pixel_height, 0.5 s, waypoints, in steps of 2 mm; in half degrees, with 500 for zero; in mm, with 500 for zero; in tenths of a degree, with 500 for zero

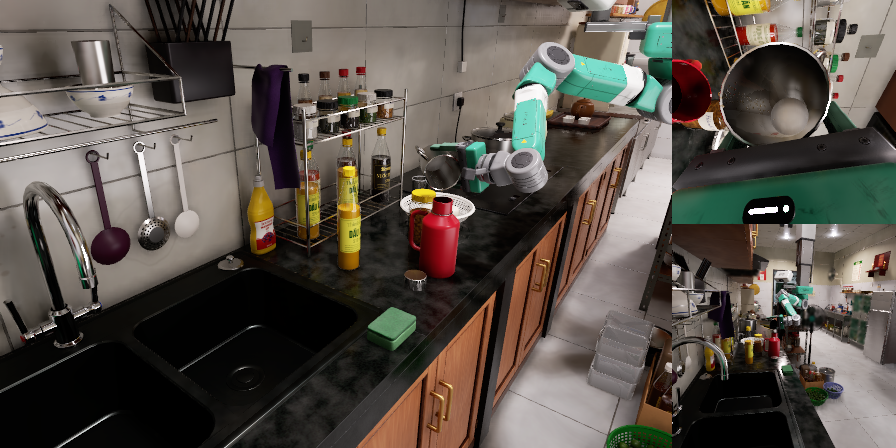R 255 319 1099, -69 14 71, -23 -97 -2, 82. Base. Camera 1416, 0 40 92, 100 1 0

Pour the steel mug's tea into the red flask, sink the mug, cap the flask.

R435159551443525509491 B500500500
